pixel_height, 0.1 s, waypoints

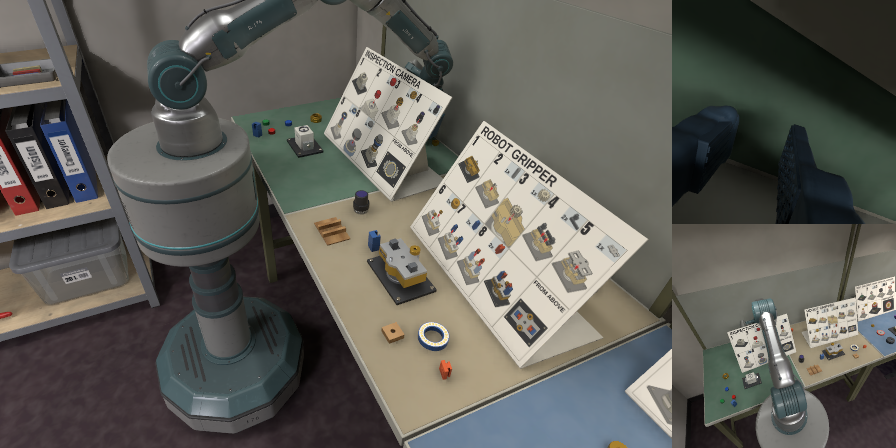R 270 653 1281, -1 96 27, -64 -22 73, 32. Base. Camera 706, 0 63 77, 100 0 0

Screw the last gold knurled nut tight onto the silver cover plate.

R427130049503504497500 B500501500
